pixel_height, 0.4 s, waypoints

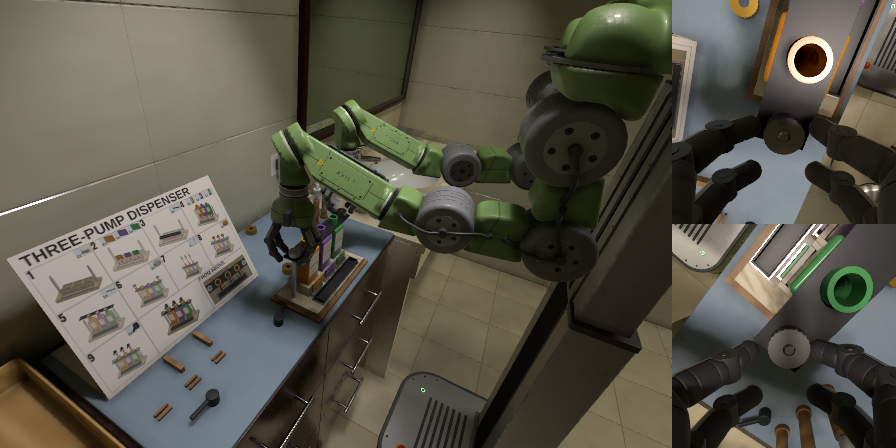R 52 474 866, 0 100 0, -97 0 -26, 34, tips 19 -25 147, 18 25 146, -18 24 147, -18 -25 147. L -61 473 623, 0 100 0, 98 0 -21, 33, tips 18 25 147, 18 -24 146, -18 -24 146, -18 24 146. Base. Camera 650, 4 52 85, 100 -8 0

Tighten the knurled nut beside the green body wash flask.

R338206177500457500500t500500500i500500500m500500500r500500500 L295253177500457500501t500500499i500499500m500500500r500501500 B500500500
